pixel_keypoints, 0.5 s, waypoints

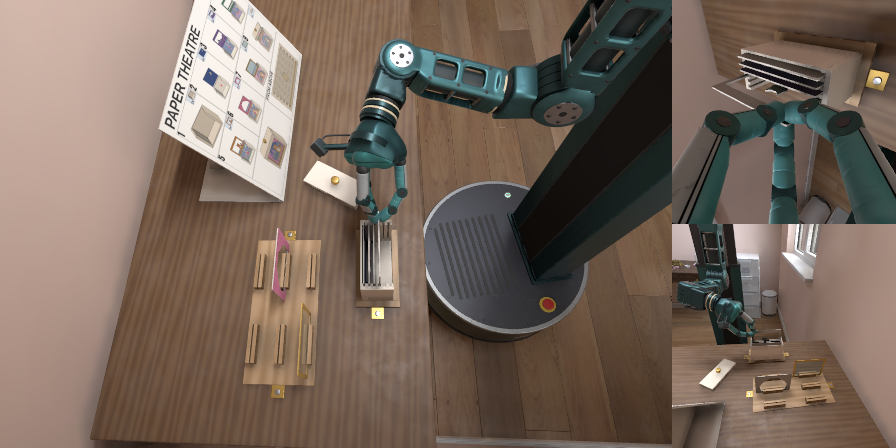R 70 -18 713, 6 90 43, 57 -39 72, 0, tips 0 -6 152, 6 3 152, -8 5 152. Base. Camera 788, -10 -40 -91

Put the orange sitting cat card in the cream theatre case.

R538392528533498514545484538t500523485i474485478m528484478 B500500500
